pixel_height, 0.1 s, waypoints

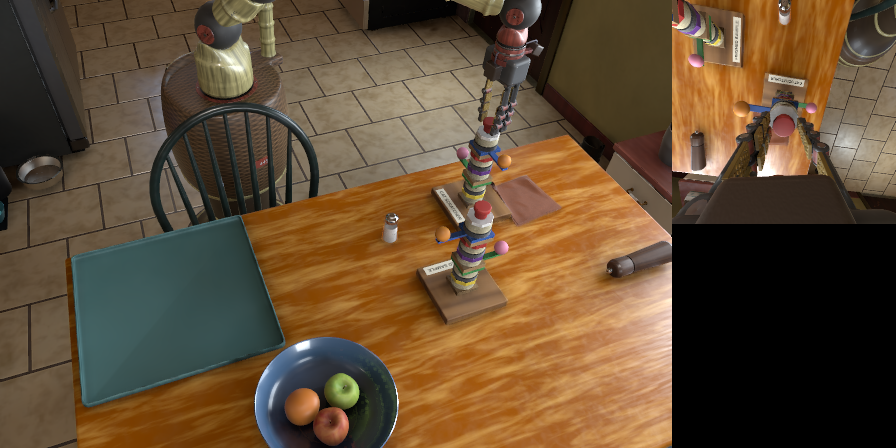R 379 839 1127, 0 100 0, -52 0 85, 43. Base. Camera 1130, 1 73 68, 100 -1 0

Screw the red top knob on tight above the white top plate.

R490118291500401500501 B500499500
